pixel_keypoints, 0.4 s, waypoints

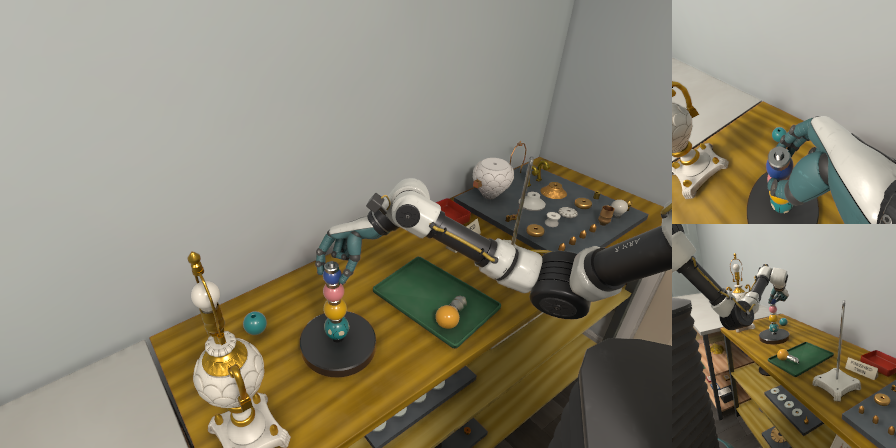R -6 102 939, -31 95 9, -80 -31 51, 35, tips 15 21 125, 24 71 126, 7 71 126, -10 40 66, -22 39 60. Base. Camera 855, -6 -81 -58

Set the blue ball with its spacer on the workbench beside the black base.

R513489500503575506489566496t501516495i499492497m499493496r500500497l501501497 B500500500
